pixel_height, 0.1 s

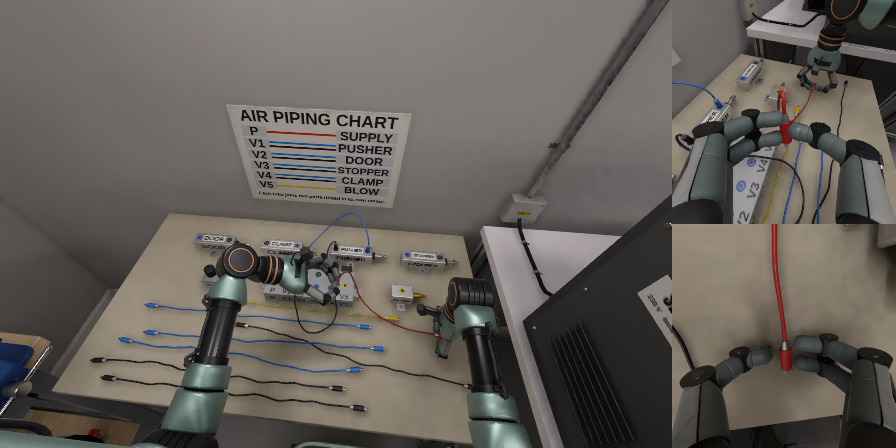R 271 771 281, 0 100 0, 28 0 96, 21, tips 0 -20 129, 12 18 130, -12 18 130. L 5 598 350, 86 50 13, 15 0 -99, 4, tips 0 13 129, 12 -9 131, -12 -8 131. Base. Camera 770, 0 75 66, 100 0 0

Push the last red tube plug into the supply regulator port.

R438337000500500500493t500504501i500496501m500496501 L337280171500500500496t500488492i500511493m500512493 B500500500
